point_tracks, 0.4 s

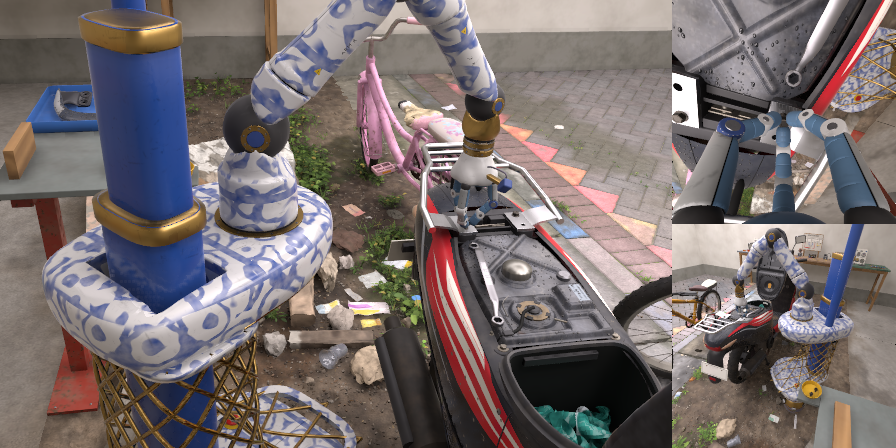R 268 -10 1362, -4 87 49, -100 -5 1, 8, tips 0 -12 146, 11 6 146, -10 5 146. Base. Camera 705, 3 -87 -49
0: (474.3, 164.2, 1.304)
1: (472.9, 218.2, 1.362)
2: (459.3, 217.6, 1.362)
3: (0.000, -0.012, 0.146)
4: (0.011, 0.006, 0.146)
5: (-0.010, 0.005, 0.146)
base: (0.000, 0.000, 0.000)

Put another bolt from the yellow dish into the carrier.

0: (474.2, 165.2, 1.305)
1: (470.9, 219.0, 1.363)
2: (461.2, 218.6, 1.363)
3: (0.000, -0.004, 0.142)
4: (0.004, 0.001, 0.142)
5: (-0.004, 0.000, 0.142)
